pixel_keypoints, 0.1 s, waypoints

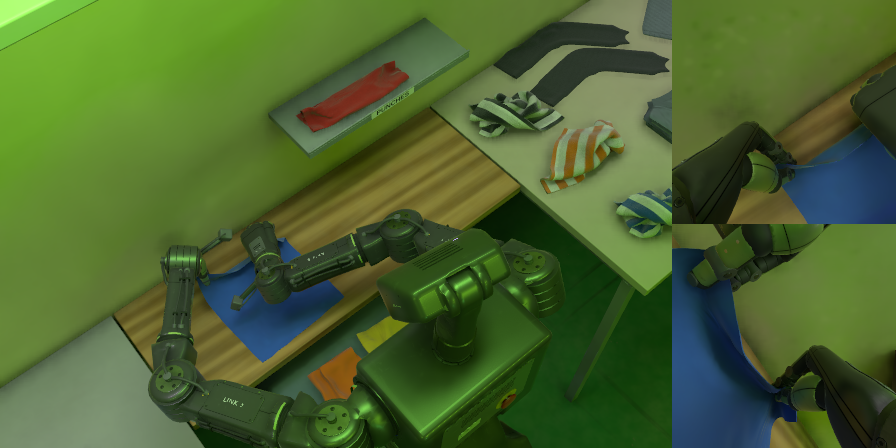R -167 38 1886, 20 -8 98, -61 -79 6, 0, tips 14 41 126, 25 47 125, 7 52 126, -10 43 56, -22 42 51. L -301 123 1834, 26 59 76, 55 56 -62, 0, tips 15 -38 125, 24 -48 125, 5 -48 126, -10 -43 56, -22 -41 51. Base. Camera 2433, -5 -55 -83

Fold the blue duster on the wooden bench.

R421528484434526486429516486t503519493i497493498m499491496r500500500l501499501 L350536483373583486369575486t502482493i497508496m501508496r500500500l501501501 B501500500
